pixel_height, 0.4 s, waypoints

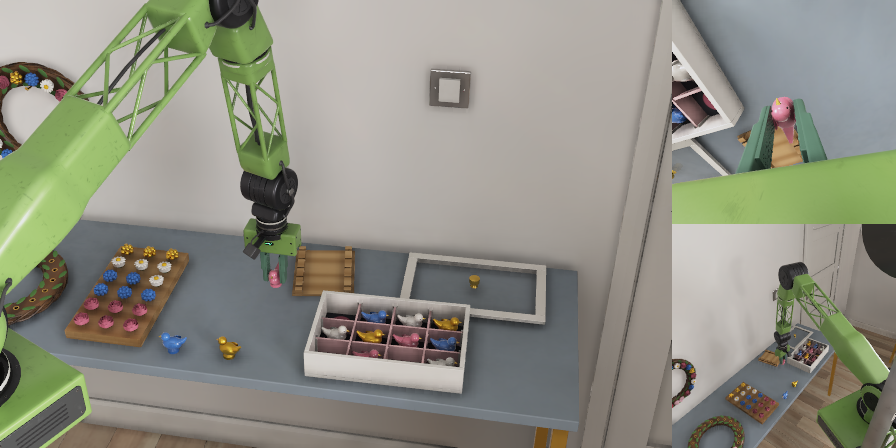R -151 1243 1626, 0 100 0, -97 0 24, 25. Base. Camera 1339, -1 56 83, 100 2 0

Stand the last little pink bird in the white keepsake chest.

R298284095500432500494 B500500500
